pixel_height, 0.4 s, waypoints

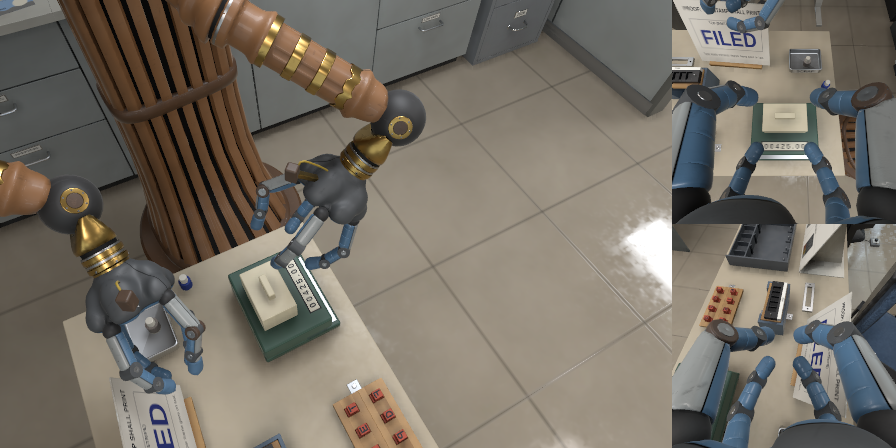R -219 744 221, 47 64 -61, -84 54 -7, 42, tips 0 -30 179, 30 0 179, 0 31 179, -31 0 179. L -66 727 435, -60 73 -32, -79 -49 37, 94, tips 0 57 179, 57 0 179, 0 -56 179, -56 -1 179. Camera 995, 2 84 55, 100 -3 0

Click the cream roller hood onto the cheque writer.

done
